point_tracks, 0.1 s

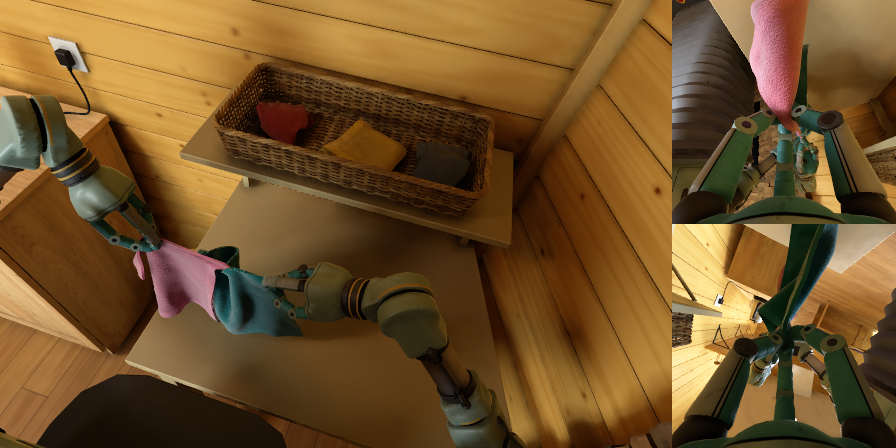R -102 102 667, -83 -4 55, -44 65 -62, 3, tips 0 -2 147, 11 8 148, -10 8 147. L -325 31 686, 38 70 60, 7 -67 74, 1, tips 0 10 148, -1 -6 146, -9 -3 149. Base. Camera 874, 7 -61 -79
0: (333.6, 293.2, 0.601)
1: (278.3, 278.0, 0.674)
2: (270.8, 288.2, 0.660)
3: (0.000, -0.002, 0.147)
4: (0.011, 0.008, 0.148)
5: (-0.010, 0.008, 0.147)
10: (97.0, 188.3, 0.614)
11: (150.7, 236.4, 0.694)
12: (145.5, 245.0, 0.678)
13: (0.000, 0.010, 0.148)
14: (-0.001, -0.006, 0.146)
15: (-0.009, -0.003, 0.149)
base: (0.000, 0.000, 0.000)

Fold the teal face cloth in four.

0: (338.6, 294.3, 0.600)
1: (290.2, 269.0, 0.689)
2: (267.8, 299.9, 0.645)
3: (0.000, 0.032, 0.118)
4: (-0.029, -0.018, 0.105)
5: (0.029, -0.017, 0.106)
10: (93.3, 186.9, 0.614)
11: (153.4, 224.2, 0.716)
12: (135.1, 255.1, 0.660)
13: (0.000, -0.027, 0.119)
14: (-0.035, 0.021, 0.103)
15: (0.035, 0.020, 0.102)
